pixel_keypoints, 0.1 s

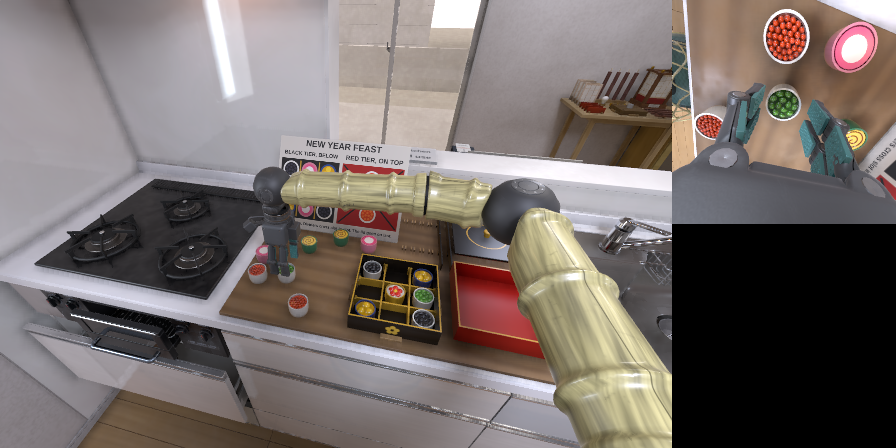R -138 99 806, 0 79 62, 22 -60 77, 58. Base. Camera 653, 0 -79 -61

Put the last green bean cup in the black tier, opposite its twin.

R444509513444575513454546512 B500500500
